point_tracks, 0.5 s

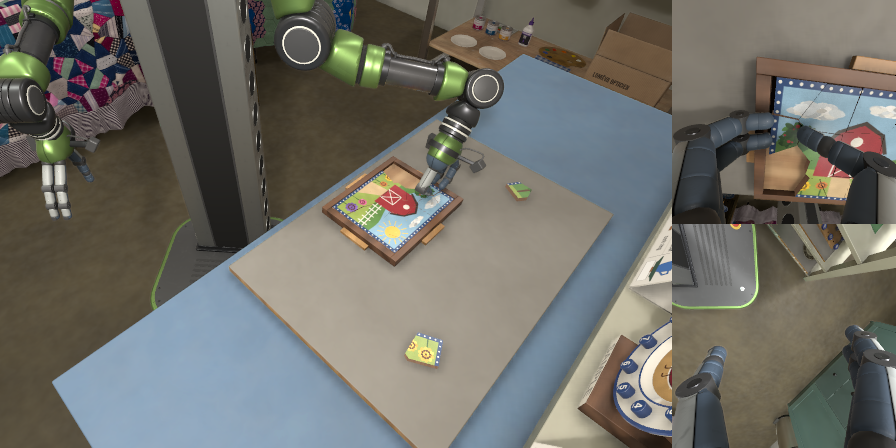R -552 -65 895, -2 81 58, 9 58 -81, 126, tips 0 -75 146, 12 74 147, -12 74 147. L 216 -76 946, -5 65 76, -67 54 -51, 23, tips 0 21 129, 12 -18 130, -12 -19 130. Base. Camera 1496, 5 -65 -76
0: (53.6, 139.6, 0.825)
1: (87.7, 175.4, 0.954)
2: (59.2, 211.4, 0.836)
3: (0.000, -0.075, 0.146)
4: (0.012, 0.074, 0.147)
5: (-0.012, 0.074, 0.147)
10: (445.0, 147.1, 0.854)
11: (426.2, 194.0, 0.935)
12: (436.7, 184.4, 0.956)
13: (0.000, 0.021, 0.129)
14: (0.012, -0.018, 0.130)
15: (-0.012, -0.019, 0.130)
base: (0.000, 0.000, 0.000)

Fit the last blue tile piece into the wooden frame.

0: (53.6, 139.6, 0.825)
1: (87.7, 175.4, 0.954)
2: (59.2, 211.4, 0.835)
10: (445.0, 147.4, 0.854)
11: (425.3, 195.1, 0.933)
12: (437.5, 184.0, 0.958)
13: (0.000, 0.025, 0.129)
14: (0.012, -0.022, 0.131)
15: (-0.012, -0.023, 0.130)
